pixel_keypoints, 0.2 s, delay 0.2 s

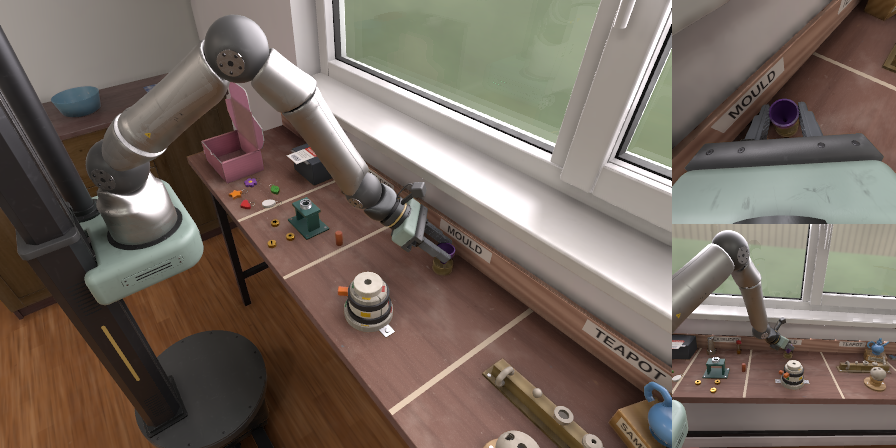R 237 54 906, 81 56 18, -27 62 -73, 40. Base. Camera 689, -5 -77 -63

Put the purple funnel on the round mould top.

R557476470602514463599537470 B500500500
